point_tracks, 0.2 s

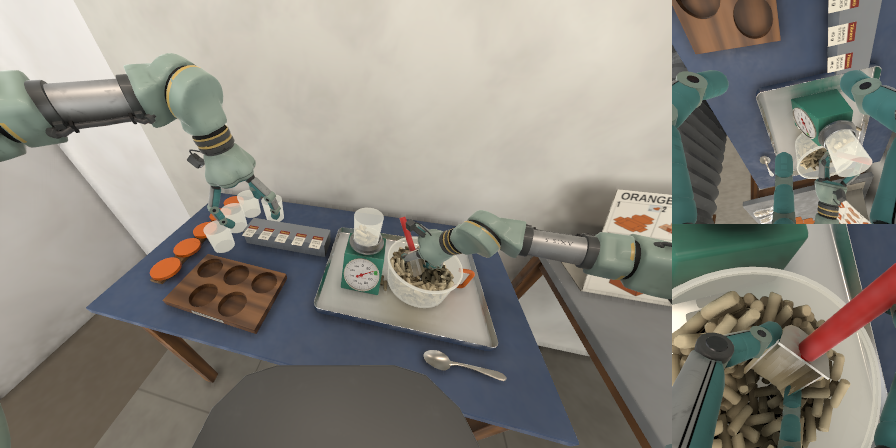R 213 90 660, -35 30 89, 83 -35 44, 88, tips 0 -10 147, 67 41 145, -53 42 145. L -184 -33 501, 15 68 72, -13 -70 70, 96, tips 0 56 147, 48 -28 147, -49 -28 147. Base. Head 0 40. Camera 1367, 0 -76 -65
0: (438.2, 244.9, 0.553)
1: (394.3, 261.3, 0.636)
2: (419.5, 246.1, 0.684)
3: (0.000, -0.010, 0.147)
4: (0.067, 0.041, 0.145)
5: (-0.053, 0.042, 0.145)
10: (226.0, 161.1, 0.415)
11: (255.8, 192.5, 0.541)
12: (249.0, 226.9, 0.460)
13: (0.000, 0.056, 0.147)
14: (0.048, -0.028, 0.147)
15: (-0.049, -0.028, 0.147)
base: (0.000, 0.000, 0.000)
head: (0.000, 0.699)

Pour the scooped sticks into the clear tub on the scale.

0: (441.8, 251.3, 0.548)
1: (399.0, 266.2, 0.633)
2: (420.7, 252.7, 0.675)
3: (0.000, 0.012, 0.133)
4: (0.066, 0.031, 0.146)
5: (-0.048, 0.021, 0.147)
10: (226.5, 160.7, 0.415)
11: (256.1, 192.1, 0.542)
12: (249.3, 226.6, 0.460)
13: (0.000, 0.056, 0.146)
14: (0.049, -0.028, 0.147)
head: (0.001, 0.699)
